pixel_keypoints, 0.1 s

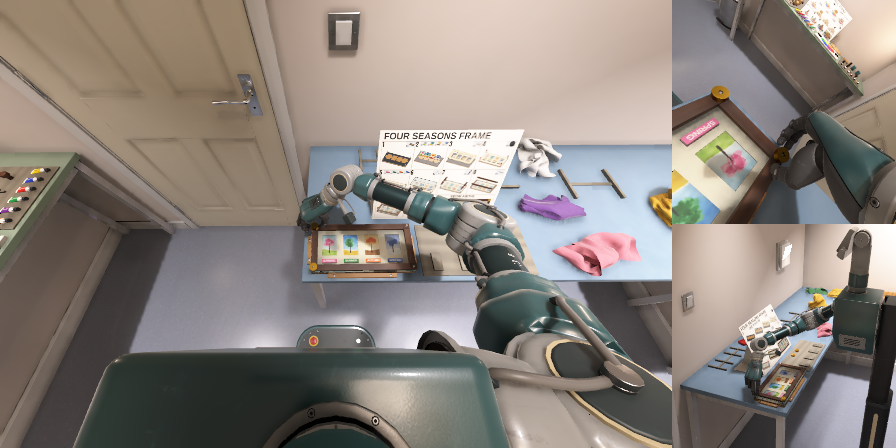R -68 7 745, 1 46 89, -97 21 -10, 29, tips 15 25 124, 23 69 125, 6 69 125, -10 40 65, -21 39 59. Base. Head 0 62. Camera 1495, 0 -47 -88

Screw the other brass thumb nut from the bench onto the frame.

R475473502486494509471509493t500500500i500500501m500500500r500500501l500500500 B500500500
